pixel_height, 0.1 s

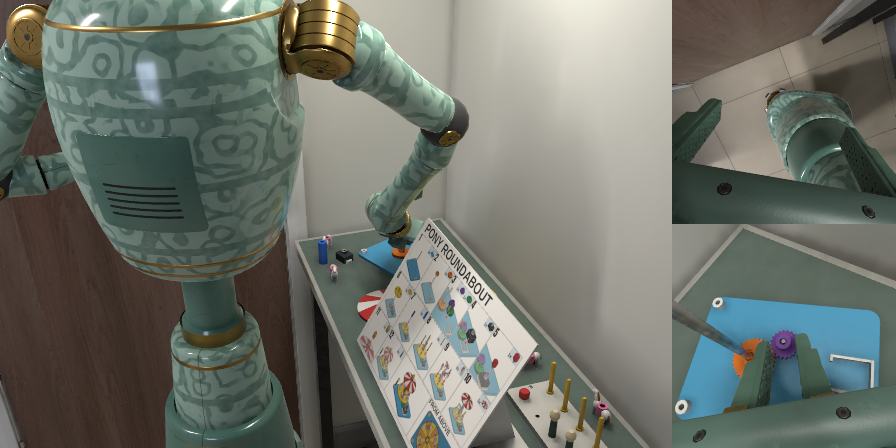R 161 805 1459, 38 70 61, 85 0 -52, 23. L -410 689 1373, 7 98 20, 94 0 -33, 110. Base. Camera 866, -2 46 89, 100 4 0

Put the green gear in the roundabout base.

R418240074496515504500 L165222177 B500500500
